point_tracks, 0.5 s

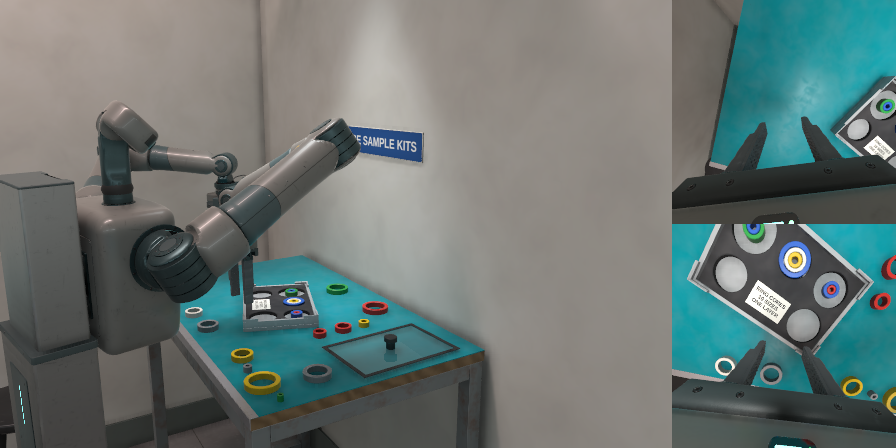R -251 189 1580, 2 98 22, 58 17 -80, 68. L -345 66 1909, 1 97 22, 84 11 -53, 64. Camera 612, -1 -98 -22
0: (238.2, 250.4, 1.554)
1: (233.6, 289.6, 1.615)
2: (248.4, 298.3, 1.545)
10: (225.7, 207.0, 1.882)
11: (237.5, 245.3, 1.887)
12: (218.1, 241.9, 1.932)

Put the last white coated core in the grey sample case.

0: (192.6, 252.1, 1.606)
1: (189.0, 290.0, 1.667)
2: (202.6, 298.3, 1.599)
10: (225.7, 206.9, 1.882)
11: (237.5, 245.3, 1.887)
12: (218.1, 241.8, 1.932)
